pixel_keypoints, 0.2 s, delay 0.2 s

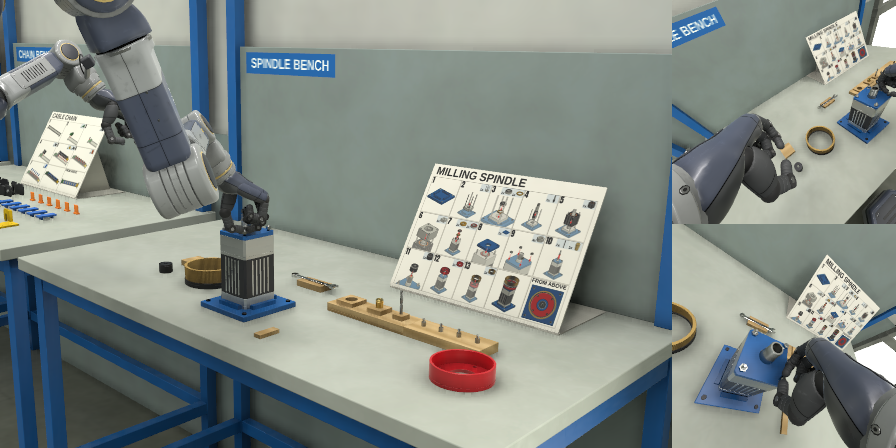R -177 23 1560, -1 97 22, 85 -11 52, 0, tips 18 36 105, 18 57 108, 7 44 68, -10 40 60, -21 39 54. L -462 -174 1779, 17 98 -7, -86 11 -50, 8, tips 18 -30 106, 18 -64 108, 6 -43 74, -10 -40 66, -21 -39 59. Base. Camera 1382, 1 -98 -22

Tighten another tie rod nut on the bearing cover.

R407427500402517506414518495t500511495i502488493m500500496r500501497l500501497 L286306501287384500302383502t500500500i499500500m500500500r500500499l500500500 B500500500
